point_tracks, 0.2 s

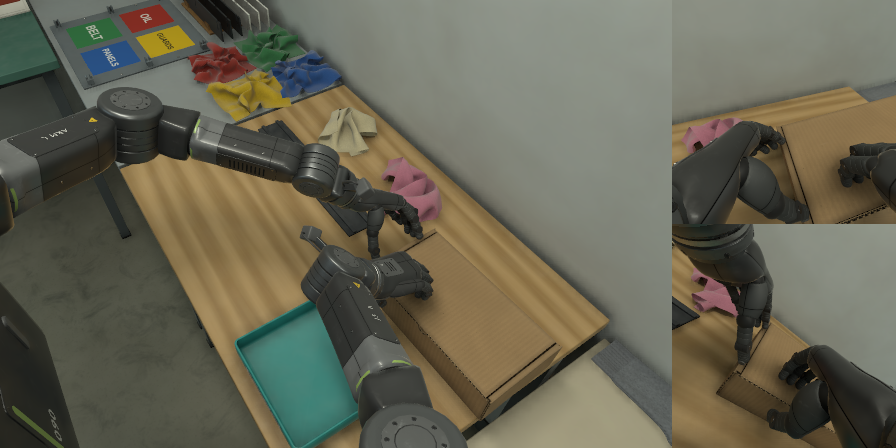R 104 119 901, 16 56 81, 82 -53 21, 42, tips 15 18 124, 21 75 125, 4 76 125, -12 76 122, -27 78 109. L 113 38 964, 28 87 40, -79 45 -41, 87, tips 15 4 124, 21 -98 126, 4 -98 125, -13 -99 122, -27 -98 106. Base. Camera 841, 0 -65 -76
0: (389.7, 256.1, 0.804)
1: (380.2, 300.9, 0.895)
2: (408.7, 281.1, 0.908)
3: (0.015, 0.018, 0.124)
4: (0.021, 0.075, 0.125)
5: (0.004, 0.076, 0.125)
6: (-0.012, 0.076, 0.122)
7: (-0.027, 0.078, 0.109)
10: (379.6, 185.7, 0.916)
11: (373.7, 257.1, 0.942)
12: (416.5, 230.6, 0.986)
13: (0.015, 0.004, 0.124)
14: (0.021, -0.098, 0.126)
15: (0.004, -0.098, 0.125)
16: (-0.013, -0.099, 0.122)
17: (-0.027, -0.098, 0.106)
base: (0.000, 0.000, 0.000)

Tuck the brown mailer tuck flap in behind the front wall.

0: (389.8, 254.6, 0.803)
1: (379.6, 300.8, 0.893)
2: (409.7, 279.9, 0.907)
3: (0.015, 0.016, 0.124)
4: (0.021, 0.077, 0.126)
5: (0.004, 0.079, 0.126)
6: (-0.012, 0.078, 0.122)
7: (-0.027, 0.080, 0.109)
10: (379.0, 189.6, 0.921)
11: (376.7, 258.4, 0.951)
12: (413.2, 235.1, 0.988)
13: (0.013, -0.005, 0.125)
14: (0.021, -0.099, 0.126)
17: (-0.028, -0.099, 0.106)
